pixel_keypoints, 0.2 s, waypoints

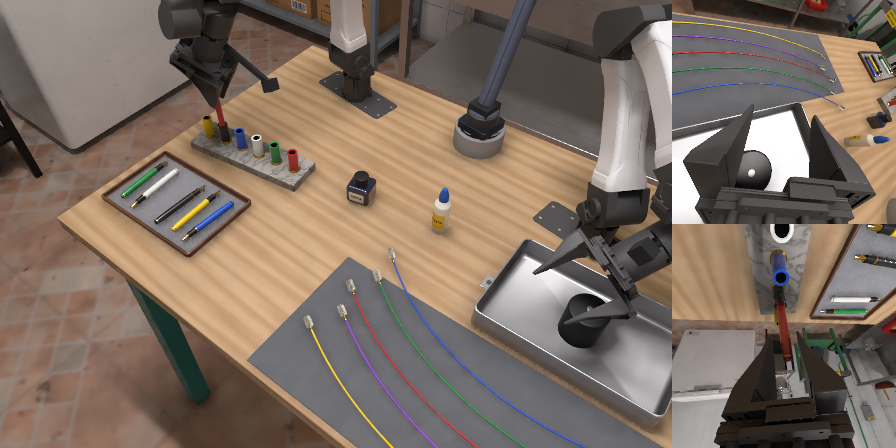R -228 -243 1081, -39 50 77, -32 71 -62, 32. L 300 96 762, -79 53 31, -38 -82 42, 75. Camera 766, -3 -66 -75

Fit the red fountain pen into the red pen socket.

R395242502386299502374322502
